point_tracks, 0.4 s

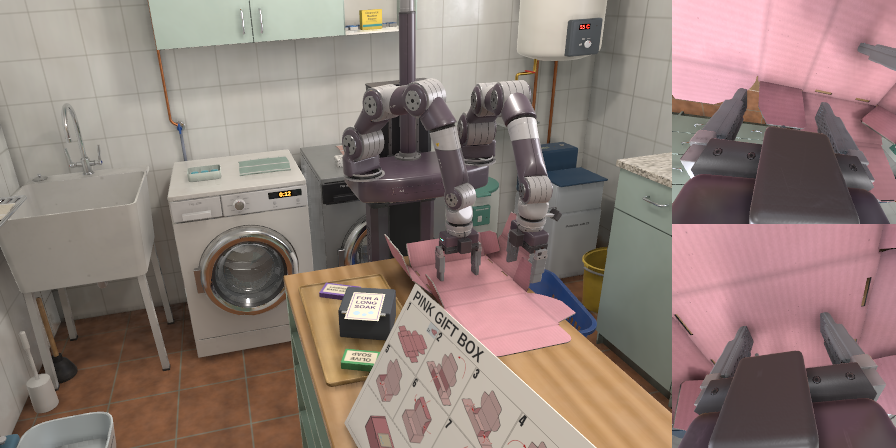R 337 134 1497, 6 92 39, -97 14 -19, 92. L 490 113 1415, 4 88 48, -30 -45 84, 94. Base. Camera 746, -6 -92 -39
0: (457.9, 231.7, 1.451)
1: (475.4, 268.1, 1.508)
2: (437.8, 274.6, 1.486)
10: (528.7, 226.1, 1.357)
11: (510.0, 255.3, 1.463)
12: (535.9, 277.8, 1.367)
base: (0.000, 0.000, 0.000)

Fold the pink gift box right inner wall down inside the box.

0: (457.9, 233.6, 1.453)
1: (475.2, 269.8, 1.511)
2: (437.7, 276.4, 1.489)
10: (528.3, 232.1, 1.365)
11: (509.6, 261.0, 1.470)
12: (535.7, 283.4, 1.375)
